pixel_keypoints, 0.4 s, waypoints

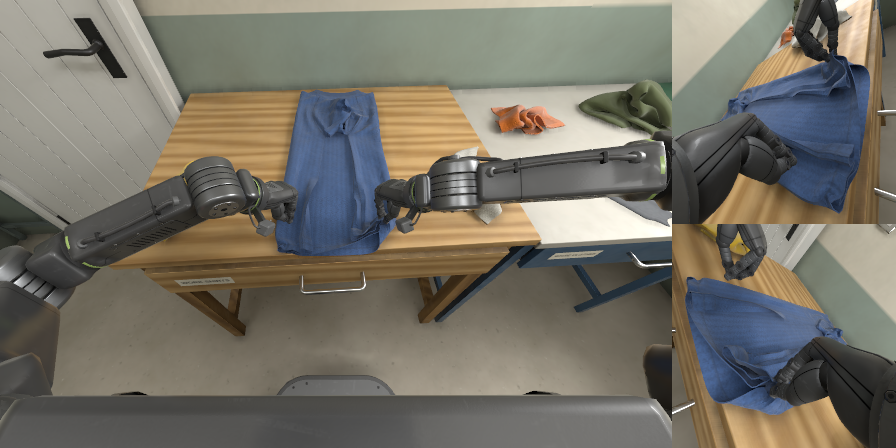R 103 -17 558, -2 55 83, -56 -70 45, 0, tips 13 30 105, 18 41 105, 7 43 105, -11 39 103, -23 40 92. L -101 -13 555, 2 56 83, -59 68 -44, 0, tips 10 -38 101, 17 -36 103, 3 -38 104, -11 -40 102, -24 -41 92. Base. Head 0 54. Camera 639, 0 -58 -82

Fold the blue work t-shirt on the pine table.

R558427499550492496542480501t504537479i498480490m497491494r500501499l500500500 L441430498448495496456483501t500506501i502495502m500497501r500498500l501496500 B500500500 E501500
